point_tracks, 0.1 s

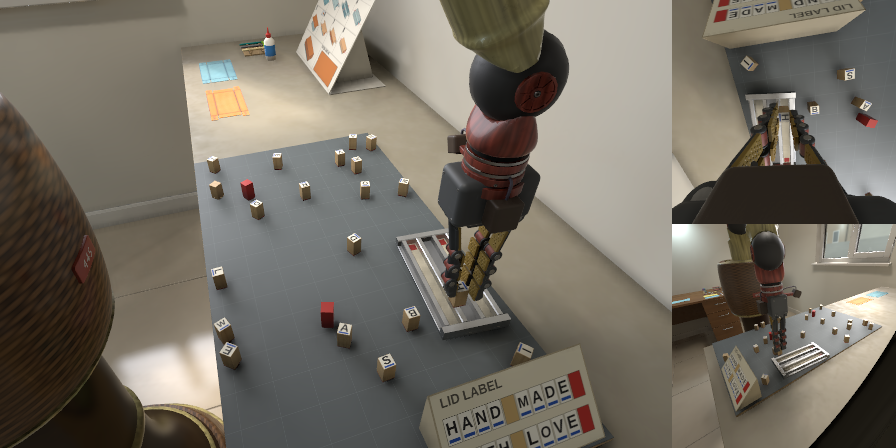R 171 76 550, 2 76 65, -98 16 -15, 17. Camera 522, -2 -76 -65
0: (480.4, 210.0, 0.472)
1: (474.6, 277.2, 0.553)
2: (448.9, 282.2, 0.547)

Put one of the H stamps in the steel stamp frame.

0: (479.1, 214.5, 0.475)
1: (472.3, 280.9, 0.555)
2: (449.2, 285.4, 0.550)
